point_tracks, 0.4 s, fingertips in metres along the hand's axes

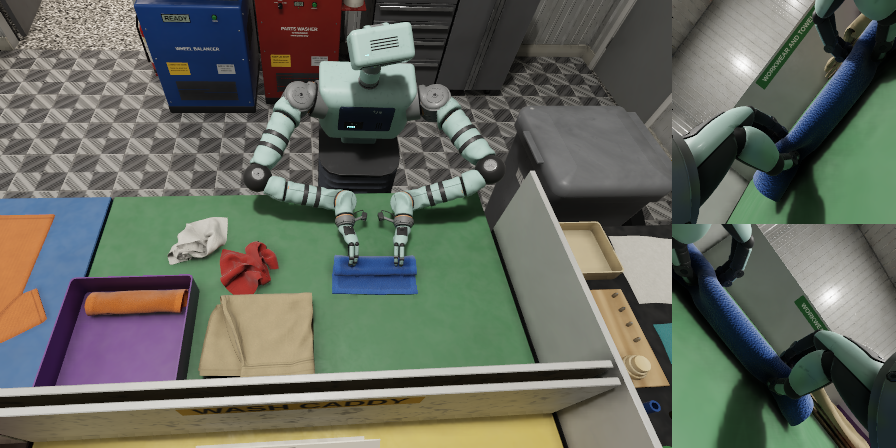R 50 120 1299, -2 97 25, 20 25 -95, 17, tips 13 25 104, 17 55 105, 3 55 105. L 199 122 1307, -3 97 26, 12 -25 96, 15, tips 14 -28 103, 18 -55 104, 3 -56 104. Base. Camera 1953, 5 -58 -81
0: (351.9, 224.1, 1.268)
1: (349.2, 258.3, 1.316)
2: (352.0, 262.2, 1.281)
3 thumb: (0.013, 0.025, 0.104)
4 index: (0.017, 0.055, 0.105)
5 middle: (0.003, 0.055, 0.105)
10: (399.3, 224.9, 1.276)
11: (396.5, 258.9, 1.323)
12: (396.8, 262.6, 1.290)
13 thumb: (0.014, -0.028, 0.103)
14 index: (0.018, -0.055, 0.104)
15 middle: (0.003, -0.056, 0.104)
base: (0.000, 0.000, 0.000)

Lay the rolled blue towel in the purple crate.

0: (353.2, 220.8, 1.226)
1: (350.2, 254.0, 1.286)
2: (352.8, 259.0, 1.254)
3 thumb: (0.012, 0.026, 0.105)
4 index: (0.017, 0.053, 0.105)
5 middle: (0.003, 0.054, 0.105)
10: (402.3, 221.7, 1.235)
11: (398.8, 255.7, 1.288)
12: (398.9, 258.4, 1.269)
13 thumb: (0.014, -0.033, 0.101)
14 index: (0.018, -0.051, 0.103)
15 middle: (0.004, -0.053, 0.104)
